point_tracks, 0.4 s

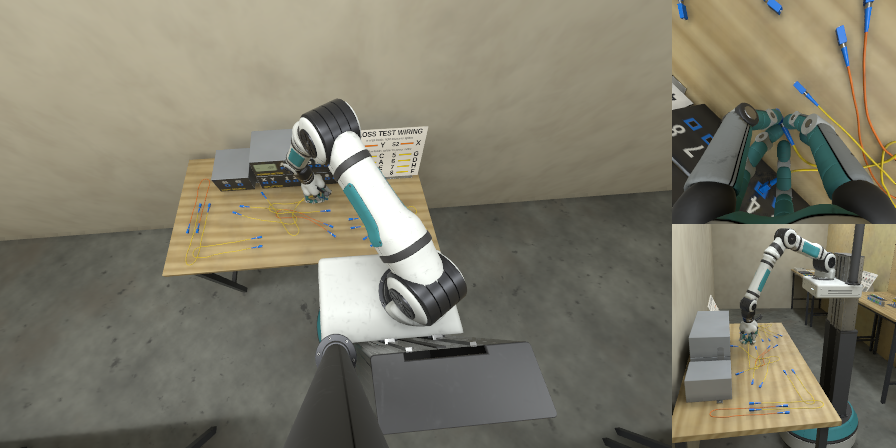R -63 -123 1034, 34 40 85, -93 1 37, 33, tips 0 -18 146, 10 -1 147, 17 22 141, -16 22 141, -9 -1 146. Base. Camera 950, 0 -41 -91
0: (310.0, 181.9, 0.932)
1: (326.6, 196.0, 1.025)
2: (316.2, 196.6, 1.044)
3: (0.000, -0.018, 0.146)
4: (0.010, -0.001, 0.147)
5: (0.017, 0.022, 0.141)
6: (-0.016, 0.022, 0.141)
7: (-0.009, -0.001, 0.146)
base: (0.000, 0.000, 0.000)

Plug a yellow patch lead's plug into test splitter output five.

0: (306.4, 186.2, 0.924)
1: (325.6, 190.9, 1.021)
2: (316.0, 195.8, 1.041)
3: (0.000, -0.017, 0.146)
4: (-0.004, 0.000, 0.139)
7: (0.004, 0.000, 0.139)
